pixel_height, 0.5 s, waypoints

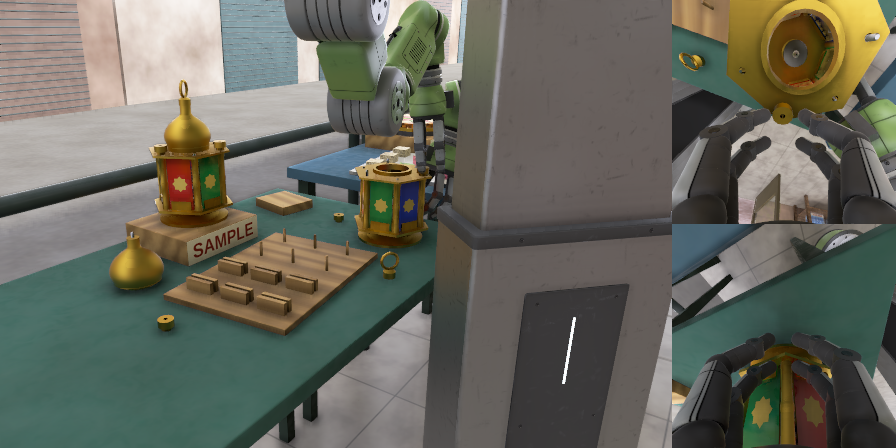R 191 380 1151, -31 93 -20, 54 0 -84, 17, tips 19 -17 147, 18 17 147, -18 17 147, -18 -17 147. L 189 254 1069, 12 99 -3, 20 0 98, 30, tips 19 23 146, 18 -23 147, -18 -23 147, -18 22 146. Base. Camera 422, 0 34 94, 100 0 0

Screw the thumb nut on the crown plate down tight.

R422212036499500500500t500500500i500500500m500506502r500500500 L425160167500363500499t500500500i500500499m500501499r500500500 B500500500
